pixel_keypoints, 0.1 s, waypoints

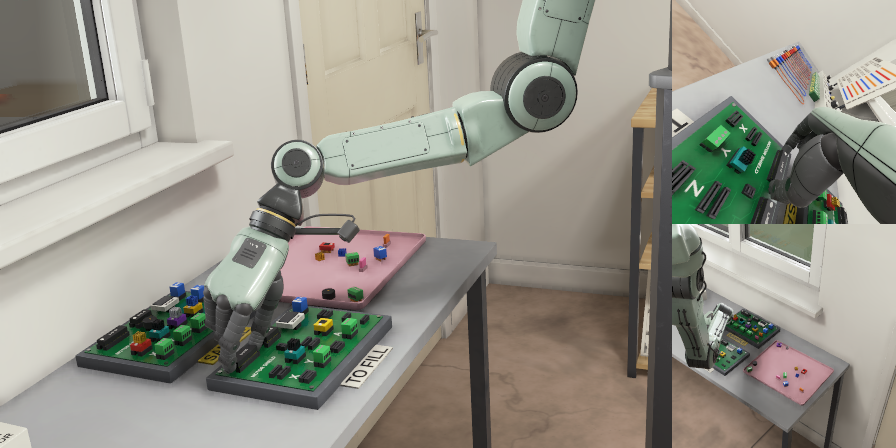R -127 174 1193, -15 90 42, -47 31 -83, 29, tips 17 23 148, 20 88 150, 8 55 76, -14 52 67. Camera 576, -9 -94 -32

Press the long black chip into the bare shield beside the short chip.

R416574501418676502396701499t500498500i500501500m500500500r500500500
